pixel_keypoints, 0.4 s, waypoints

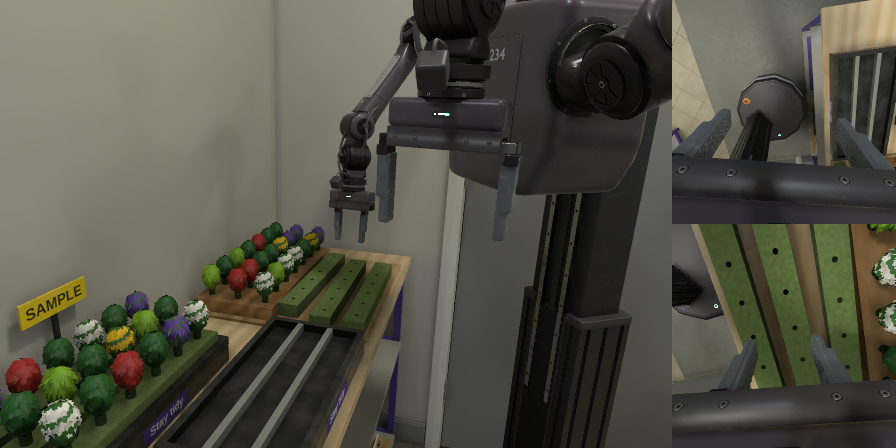R 36 33 1249, -6 99 14, -90 -12 42, 56. L 108 -6 496, -2 96 27, -88 -15 46, 110. Base. Camera 546, 2 -96 -28

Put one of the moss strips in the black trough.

R537474481548546480519542471 L612313500 B500500500
